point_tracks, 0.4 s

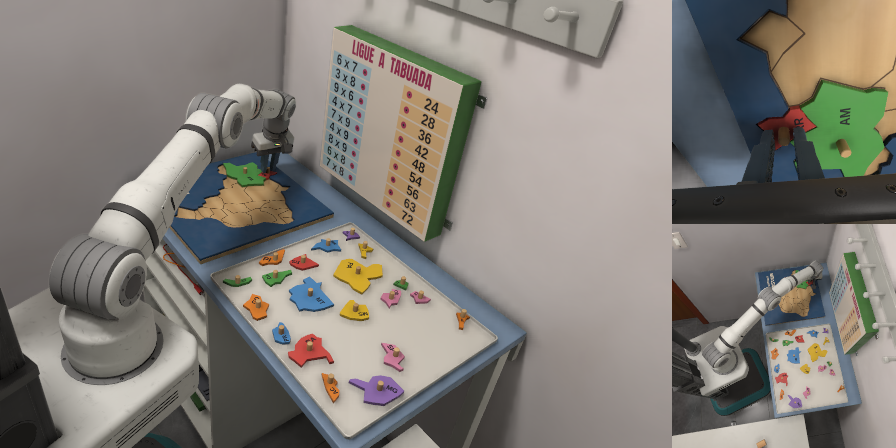R -201 -169 1585, -23 67 71, -84 24 -49, 19. Camera 1580, 10 -82 -57
0: (273.2, 134.4, 1.500)
1: (273.2, 164.9, 1.595)
2: (261.3, 167.3, 1.576)

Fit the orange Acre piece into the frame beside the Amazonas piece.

0: (274.5, 127.0, 1.466)
1: (274.7, 158.8, 1.560)
2: (262.5, 161.2, 1.541)
